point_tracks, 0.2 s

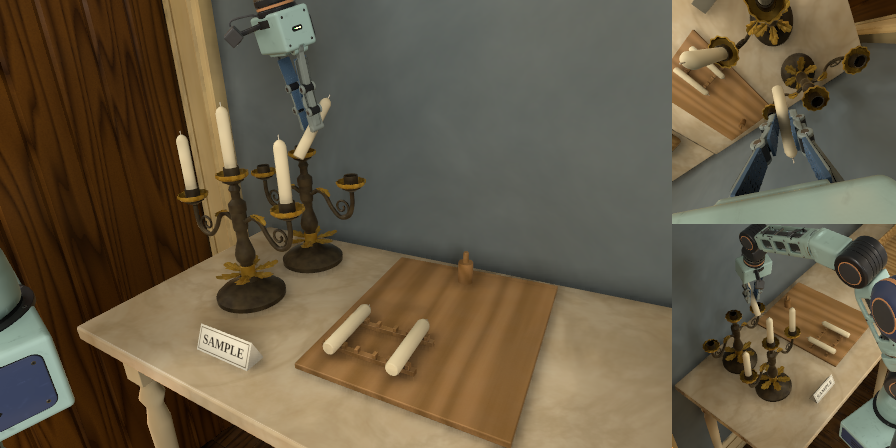R -48 -191 802, 26 84 47, -57 -26 78, 19. Camera 428, -8 -93 -37
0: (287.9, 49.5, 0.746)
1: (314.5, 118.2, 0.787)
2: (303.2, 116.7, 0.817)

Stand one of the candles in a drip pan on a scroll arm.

0: (262.5, 41.3, 0.768)
1: (295.5, 105.0, 0.816)
2: (287.8, 104.0, 0.842)
